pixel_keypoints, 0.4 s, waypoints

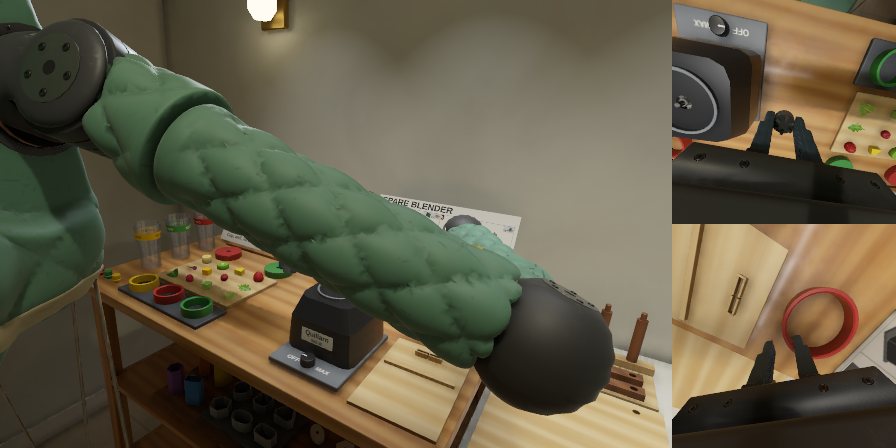R 266 223 897, -4 96 28, -17 -29 94, 26. L -112 98 922, -4 96 28, -80 -20 56, 27. Base. Camera 524, 3 -96 -28

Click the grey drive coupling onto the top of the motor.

R620571500 L491487448483560447496566453
